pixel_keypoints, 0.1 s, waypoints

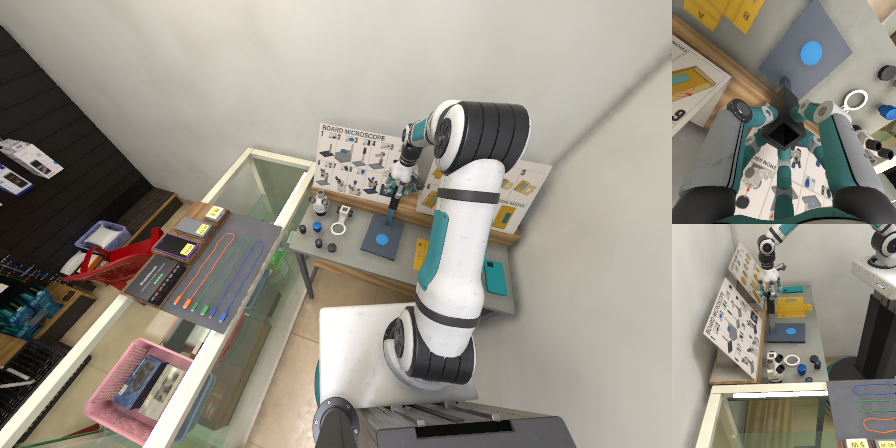R 253 -137 914, 0 56 83, -84 -44 30, 34, tips 0 -25 146, 24 -8 146, 13 19 146, -16 22 146, -22 -7 146. Base. Camera 927, 0 -57 -82

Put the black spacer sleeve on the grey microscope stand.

R567420516564456517555450512t501521488i473508483m486476483r517477484l528505483 B500500500
